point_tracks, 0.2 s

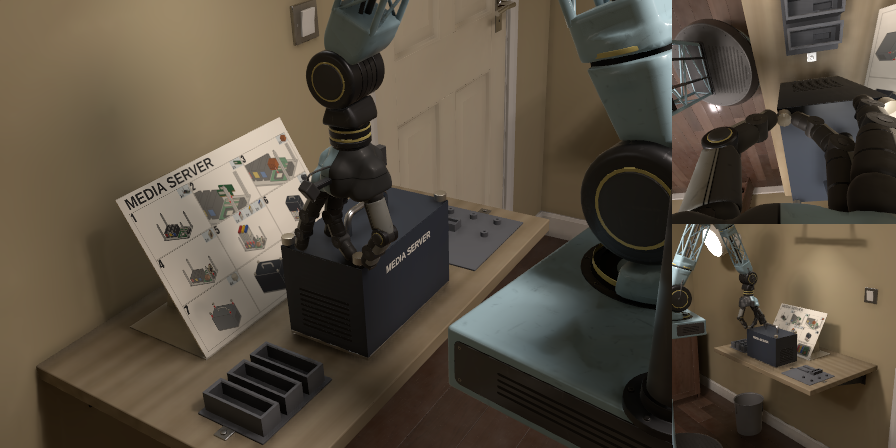R 35 41 1210, 8 89 46, -69 -28 66, 17, tips 0 -21 176, 30 98 175, 0 19 178, -30 95 177. Base. Camera 796, -8 -88 -46
0: (352.5, 177.7, 1.155)
1: (366.6, 253.5, 1.198)
2: (349.5, 246.2, 1.222)
3: (0.000, -0.021, 0.176)
4: (0.030, 0.098, 0.175)
5: (0.000, 0.019, 0.178)
6: (-0.030, 0.095, 0.177)
base: (0.000, 0.000, 0.000)

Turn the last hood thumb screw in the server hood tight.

0: (352.8, 176.2, 1.156)
1: (367.9, 251.7, 1.199)
2: (348.9, 245.1, 1.222)
3: (0.000, -0.021, 0.175)
4: (0.030, 0.098, 0.176)
5: (0.000, 0.020, 0.178)
6: (-0.030, 0.094, 0.177)
